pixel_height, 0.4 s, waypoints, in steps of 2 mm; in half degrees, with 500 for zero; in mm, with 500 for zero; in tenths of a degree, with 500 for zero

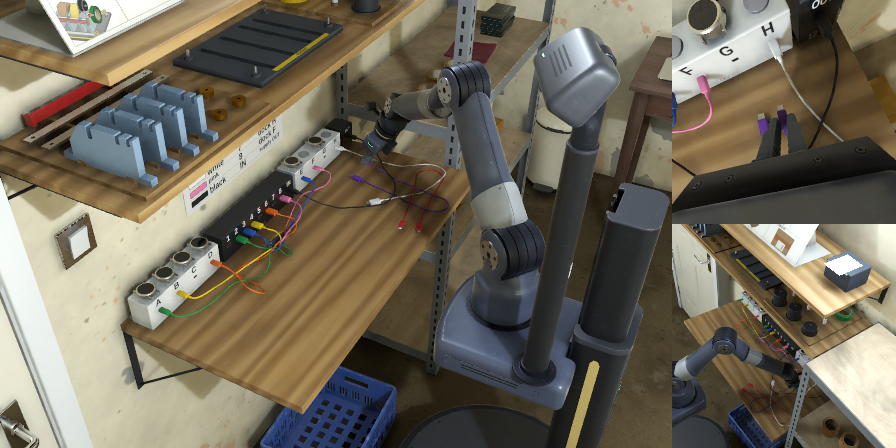R 72 1116 1776, -37 88 29, 61 0 79, 12. Base. Camera 2085, -1 60 80, 100 1 0

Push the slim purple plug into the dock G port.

R341157486500486500488 B500500500
